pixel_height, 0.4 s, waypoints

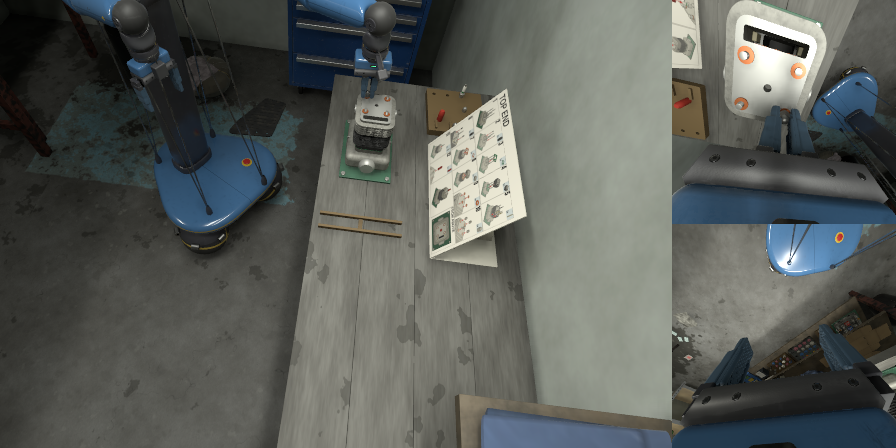R -405 853 894, 8 99 -6, 60 0 80, 94. L 157 834 939, 1 100 0, -100 1 2, 14. Base. Camera 1046, 7 86 51, 100 -8 0

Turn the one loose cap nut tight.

R163095192 L366091210500524500486 B500500500
